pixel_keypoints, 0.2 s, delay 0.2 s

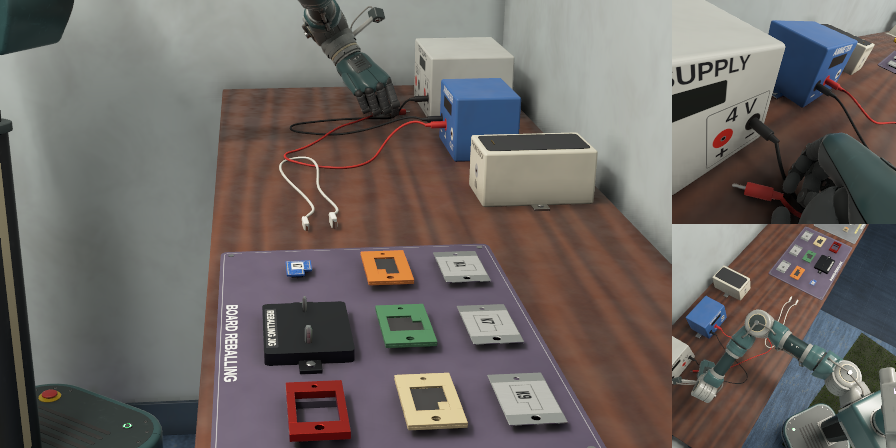R 102 -209 2065, 34 84 43, 43 27 -86, 6, tips 18 32 106, 18 62 107, 6 44 74, -10 40 66, -21 39 59. Base. Camera 536, 0 -94 -35

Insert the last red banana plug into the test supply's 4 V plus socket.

R534257499549338502557341500t500500500i500500500m500500500r500500500l500500500 B500500500
